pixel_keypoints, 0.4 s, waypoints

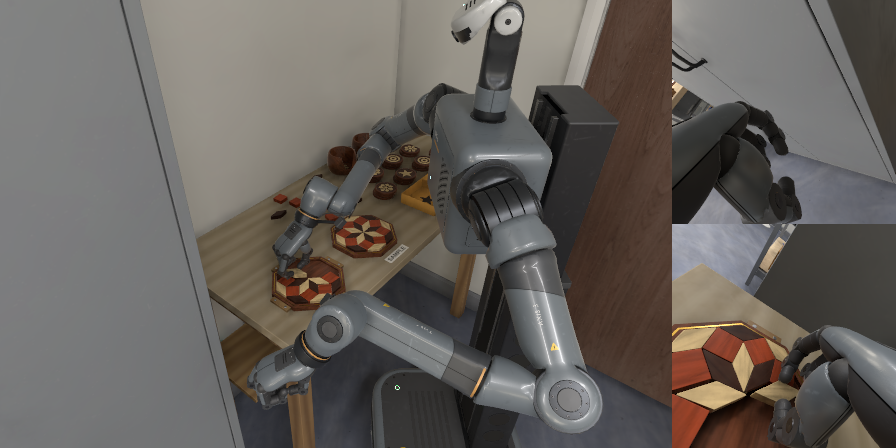R -110 126 1246, 1 81 59, -77 38 -51, 9, tips 17 28 108, 25 62 109, 6 45 63, -13 42 57. L -101 312 864, 0 81 59, 99 -10 13, 13, tips 17 -26 108, 26 -67 109, 6 -44 74, -13 -40 67. Base. Camera 868, -1 -80 -59

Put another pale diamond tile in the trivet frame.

R456522502461573501455578504t500507497i499492496m500500500r500499500 L439689500455751501434755500t500500500i500500500m500500500r500500499 B500500500
